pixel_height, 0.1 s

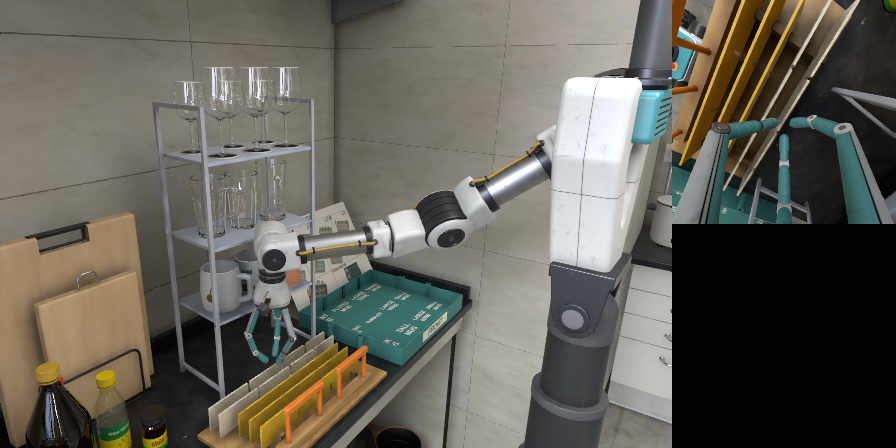R -144 653 1009, -3 100 3, -81 -4 59, 21, tips 0 -17 200, 14 9 199, -15 9 199. Base. Camera 746, 0 31 95, 100 -1 0

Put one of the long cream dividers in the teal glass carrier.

R272363074500501501501t500500500i500500500m500500500 B500500500
